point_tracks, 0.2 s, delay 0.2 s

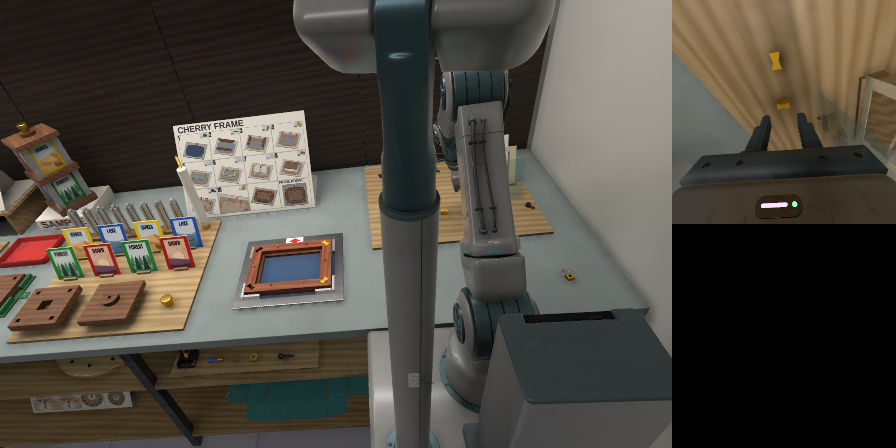R 376 -66 1129, 41 75 52, 26 -64 72, 38. Base. Camera 768, -13 -77 -63
0: (459.3, 163.5, 1.066)
1: (469.9, 205.4, 1.108)
2: (470.2, 193.1, 1.149)
base: (0.000, 0.000, 0.000)

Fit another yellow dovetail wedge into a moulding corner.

0: (458.8, 173.2, 1.084)
1: (469.4, 214.0, 1.125)
2: (469.4, 201.5, 1.167)
